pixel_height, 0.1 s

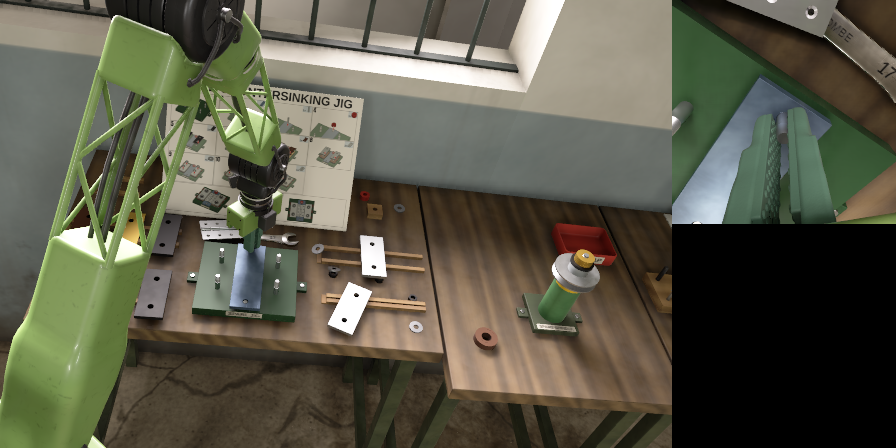R -30 972 932, 0 100 0, 63 0 77, 8. Base. Camera 1003, 11 68 73, 99 -15 0

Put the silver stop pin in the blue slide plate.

R250249027500500500492 B500500500
